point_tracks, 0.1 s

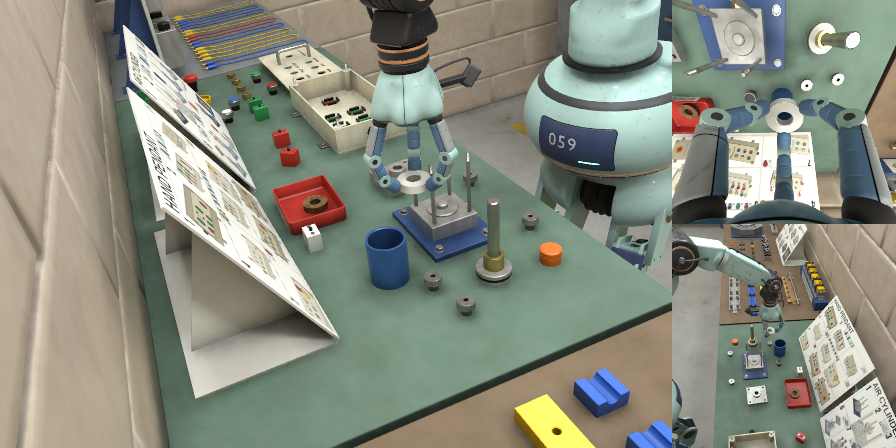R 102 -64 782, 14 83 54, -16 56 -81, 38, tips 0 -26 146, 24 14 146, -24 14 146. Base. Camera 546, -15 -82 -55
0: (405.2, 88.5, 0.716)
1: (413.6, 164.3, 0.805)
2: (411.3, 186.2, 0.758)
3: (0.000, -0.026, 0.146)
4: (0.024, 0.014, 0.146)
5: (-0.024, 0.014, 0.146)
base: (0.000, 0.000, 0.000)

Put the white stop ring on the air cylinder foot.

0: (416.0, 57.2, 0.738)
1: (423.3, 136.2, 0.822)
2: (422.1, 150.9, 0.787)
3: (0.000, -0.017, 0.143)
4: (0.013, 0.006, 0.142)
5: (-0.011, 0.008, 0.141)
